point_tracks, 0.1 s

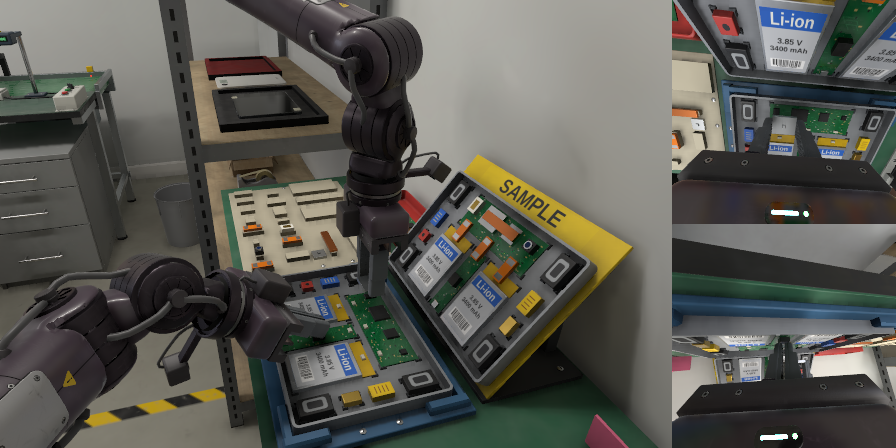R -25 125 560, 67 30 68, -55 -40 73, 2. L 47 73 613, 0 88 47, 28 46 -84, 33. Base. Camera 399, 0 -88 -47
0: (234.8, 307.2, 0.479)
1: (319.6, 329.6, 0.552)
2: (310.1, 319.3, 0.569)
10: (373.7, 195.9, 0.556)
11: (376.9, 288.2, 0.590)
12: (363.2, 266.3, 0.635)
base: (0.000, 0.000, 0.000)

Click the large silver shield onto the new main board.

0: (236.2, 315.3, 0.483)
1: (319.6, 340.2, 0.555)
2: (308.6, 328.0, 0.574)
10: (383.9, 206.9, 0.539)
11: (385.3, 298.7, 0.578)
12: (373.6, 280.1, 0.614)
